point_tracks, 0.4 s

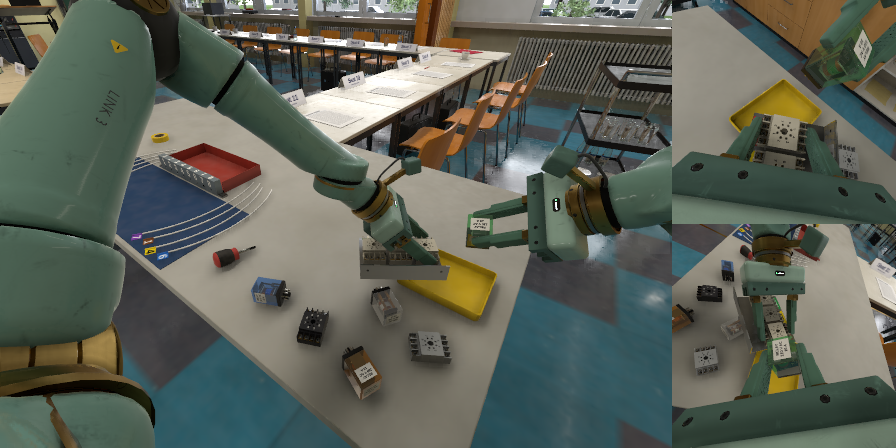R 227 7 457, -57 20 80, 22 -90 38, 34. L 160 41 536, 73 56 38, -5 60 -80, 59. Camera 455, 0 -80 -61
0: (576.9, 209.5, 0.361)
1: (481.3, 243.8, 0.447)
2: (482.4, 212.1, 0.467)
10: (378.0, 206.8, 0.491)
11: (427.4, 260.7, 0.504)
12: (419.0, 231.9, 0.568)

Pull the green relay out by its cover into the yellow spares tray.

0: (552.6, 215.9, 0.365)
1: (471.9, 245.4, 0.466)
2: (467.8, 217.7, 0.473)
10: (363.7, 206.8, 0.478)
11: (414.0, 246.1, 0.525)
12: (394.7, 224.2, 0.577)
